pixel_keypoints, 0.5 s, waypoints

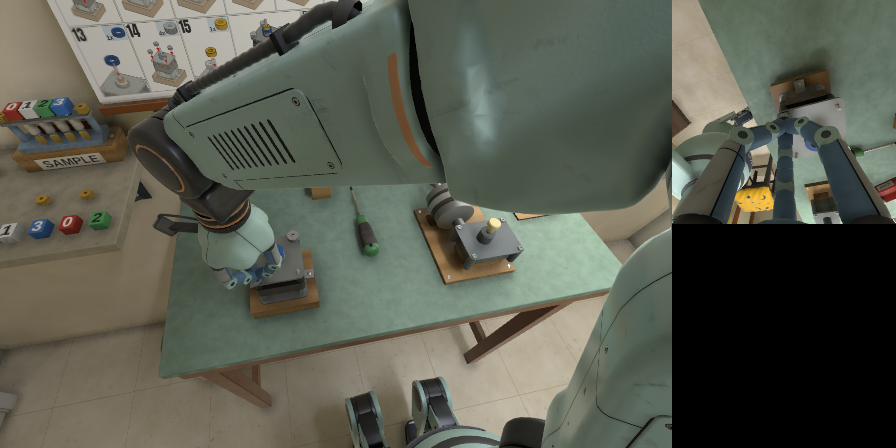R -127 76 481, 0 59 81, 58 -66 48, 0, tips 0 -5 146, 6 3 146, -5 5 146. Base. Camera 571, 0 -59 -81

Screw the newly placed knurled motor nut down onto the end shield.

R398512521413573529425577505t500510495i487493493m510492493 B499500500
